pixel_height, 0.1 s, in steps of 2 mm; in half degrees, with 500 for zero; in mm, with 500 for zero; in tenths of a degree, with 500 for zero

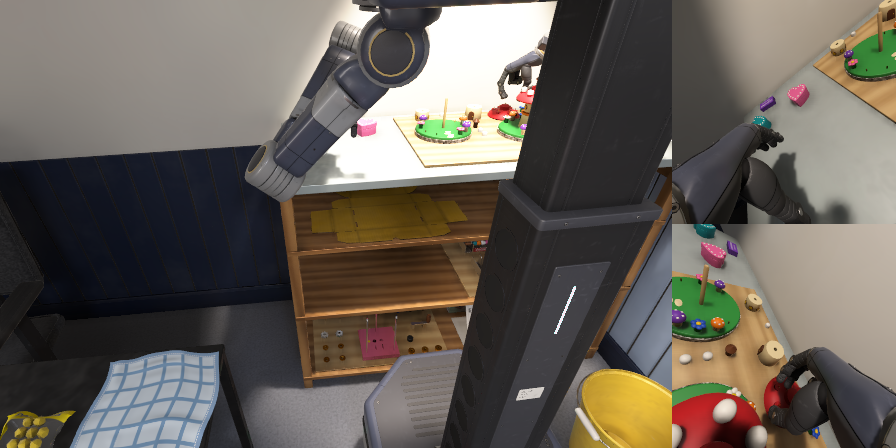R 546 348 1229, -1 100 0, -70 -1 71, 32, tips 15 23 125, 24 70 125, 7 70 125, -10 40 66, -21 39 60. L 25 328 948, 0 100 0, 11 0 -99, 96, tips 15 12 123, 21 -106 124, 4 -106 125, -13 -107 122, -28 -104 102. Base. Camera 1303, -2 55 83, 100 3 0

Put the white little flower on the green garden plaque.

R527097475499505499500t500501499i500500500m500500500r500500500l500500500 L349124487500500500500 B500500500
